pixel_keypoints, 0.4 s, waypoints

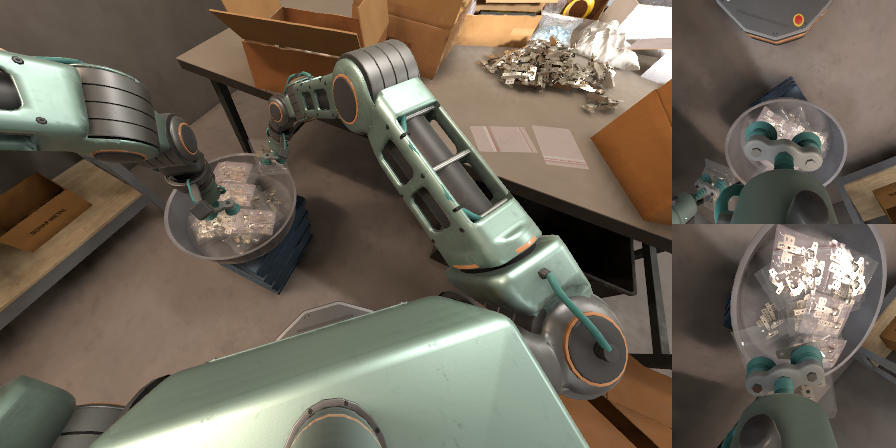R -200 -203 717, -39 46 80, -83 20 -52, 0. L -250 -27 489, 0 48 88, -96 23 -13, 40. Camera 1216, 0 -48 -88

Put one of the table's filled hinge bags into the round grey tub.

R433362548430404542425404543 L355425500371485500400476500
